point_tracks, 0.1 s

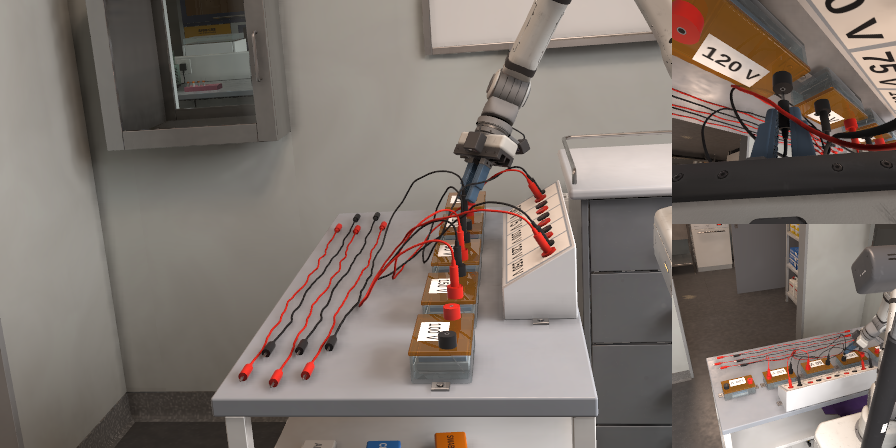R 250 -55 1771, -37 92 -15, 64 14 -75, 11. Camera 516, -9 -97 -25
0: (488.9, 137.3, 1.789)
1: (460.8, 193.3, 1.783)
2: (473.0, 195.2, 1.759)

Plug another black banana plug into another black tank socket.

0: (489.1, 142.0, 1.791)
1: (463.1, 198.3, 1.781)
2: (471.0, 199.6, 1.766)
